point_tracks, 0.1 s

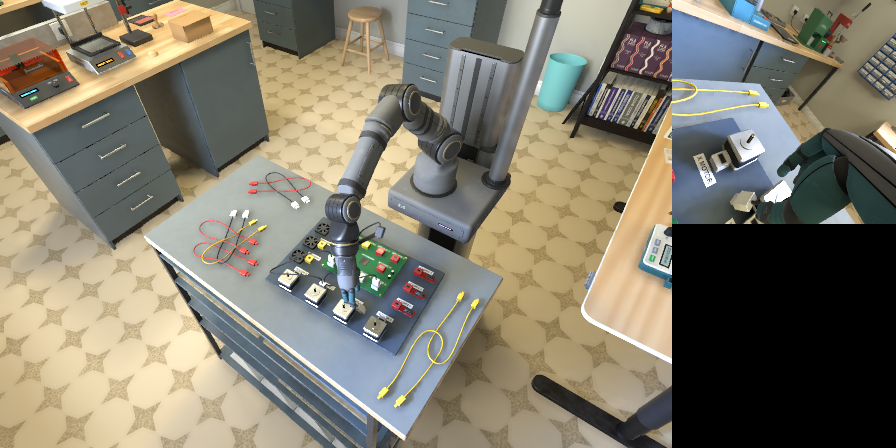R 46 170 957, 22 66 72, -21 75 -63, 19, tips 12 17 105, 13 61 105, 5 37 62. Base. Camera 1758, -5 -68 -73
0: (344.3, 265.4, 0.870)
1: (355.9, 288.0, 0.969)
2: (352.9, 302.4, 0.944)
3: (0.012, 0.017, 0.105)
4: (0.013, 0.061, 0.105)
5: (0.005, 0.037, 0.062)
base: (0.000, 0.000, 0.000)

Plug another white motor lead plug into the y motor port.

0: (345.9, 267.6, 0.876)
1: (357.0, 289.8, 0.975)
2: (354.1, 304.1, 0.951)
3: (0.013, 0.017, 0.105)
4: (0.013, 0.062, 0.105)
